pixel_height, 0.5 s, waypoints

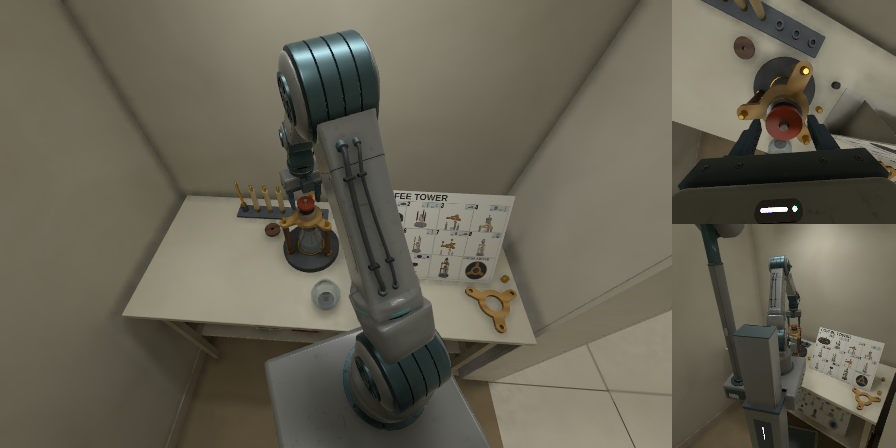R -90 607 564, 0 100 0, 91 0 42, 66. Base. Head -19 52. Camera 861, 0 79 62, 100 0 0

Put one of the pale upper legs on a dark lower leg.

R301191276501499501500 B500500500
